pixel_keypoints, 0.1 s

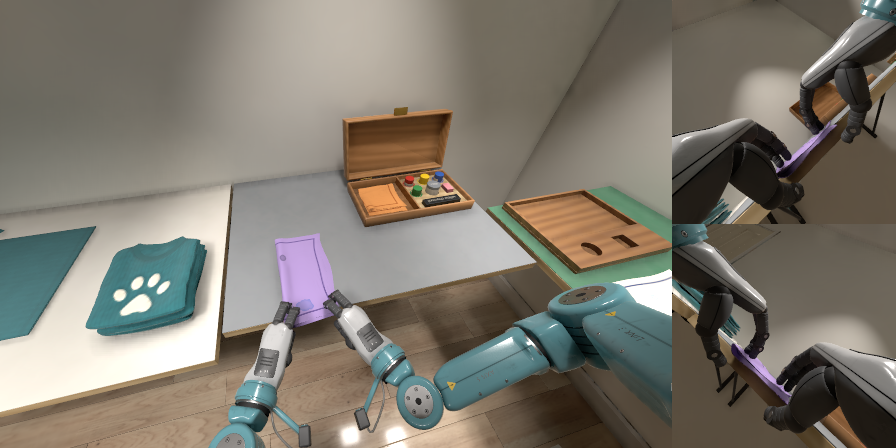R -4 196 553, -43 4 90, -37 -92 -13, 34, tips 15 22 124, 21 71 126, 4 71 126. L -92 210 538, 10 -5 99, -8 99 6, 35, tips 15 -22 124, 21 -71 125, 4 -72 125. Base. Head -14 43. Camera 522, 0 -73 -69

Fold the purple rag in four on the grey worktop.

R525652508501640505493614509t500505500i500495500m500494500 L439682510457656507459623510t500497500i499503500m500505500 B500500500
